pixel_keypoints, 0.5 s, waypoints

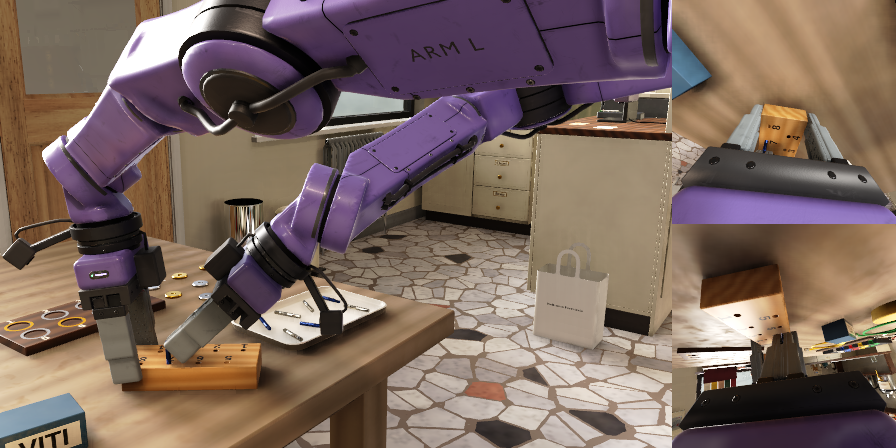R -159 124 669, -73 67 12, 5 22 -97, 2. L -215 141 691, 13 96 23, -3 -23 97, 59. Camera 322, 0 -97 -23

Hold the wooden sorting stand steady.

R430566501351667516343693485 L278535501309675494291717508
